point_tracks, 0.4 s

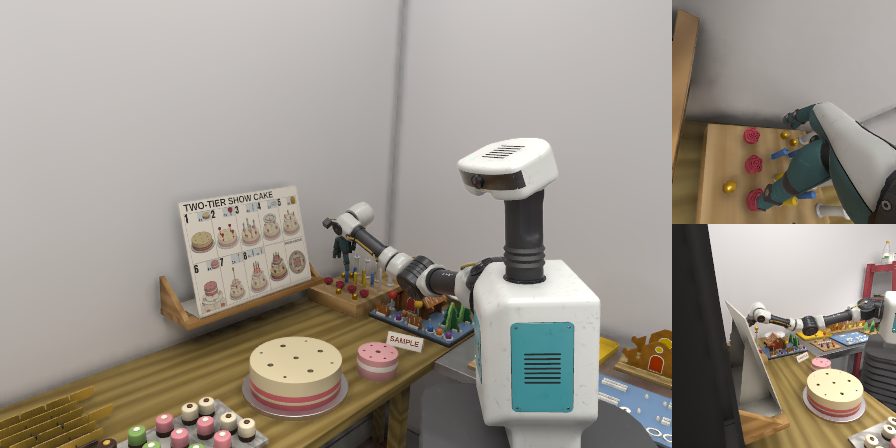R 20 127 1726, -6 95 31, -29 -31 91, 96, tips 15 -12 123, 24 105 124, 6 106 125, -10 40 66, -21 39 60. Base. Camera 691, 4 -97 -25
0: (343.0, 227.0, 1.689)
1: (346.1, 266.7, 1.673)
2: (336.0, 253.9, 1.778)
3: (0.015, -0.012, 0.123)
4: (0.024, 0.105, 0.124)
5: (0.006, 0.106, 0.125)
6: (-0.010, 0.040, 0.066)
7: (-0.021, 0.039, 0.060)
base: (0.000, 0.000, 0.000)

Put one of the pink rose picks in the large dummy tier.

0: (342.8, 235.7, 1.696)
1: (345.1, 274.2, 1.689)
2: (336.6, 263.0, 1.778)
3: (0.015, 0.001, 0.124)
4: (0.024, 0.092, 0.125)
5: (0.006, 0.093, 0.125)
6: (-0.010, 0.041, 0.066)
